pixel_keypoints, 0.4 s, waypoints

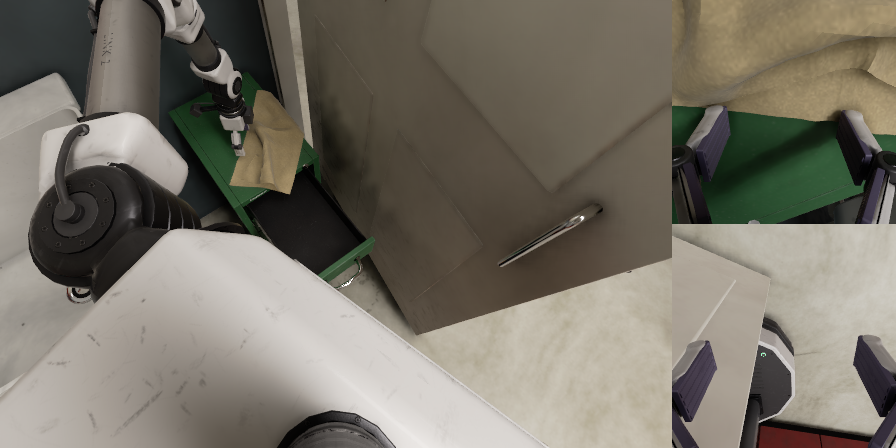R 504 63 684, 0 38 92, 80 55 -23, 96. L -267 -240 949, -5 38 92, -3 92 -38, 78. Camera 1421, 0 -38 -93

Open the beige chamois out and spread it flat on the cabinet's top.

R788513500714520500769568500 L397332504404396504409354503
